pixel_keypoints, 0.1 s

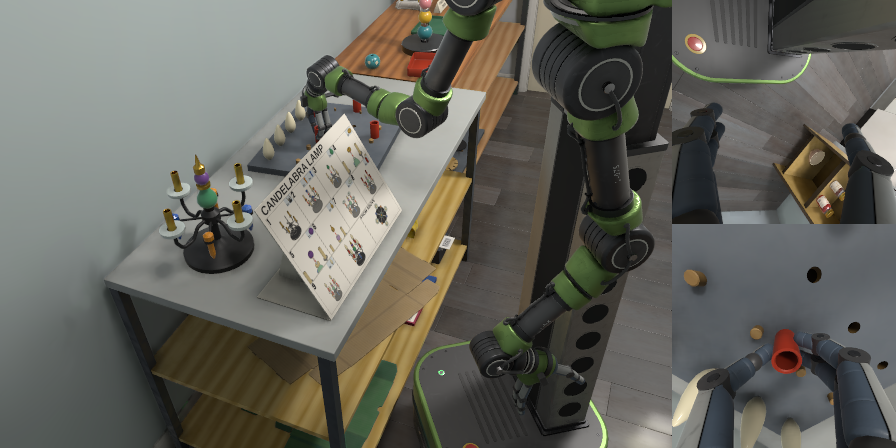R -54 -287 1930, 7 78 62, 51 51 -69, 19, tips 0 -18 145, 12 19 146, -12 18 146. L 485 384 1415, 45 65 61, 88 -46 -16, 126, tips 0 75 145, 12 -74 147, -12 -74 147. Base. Camera 1810, -7 -78 -62

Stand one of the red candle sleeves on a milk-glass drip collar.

R477295490479346488483351493t500506498i500494498m500495498 B500500500
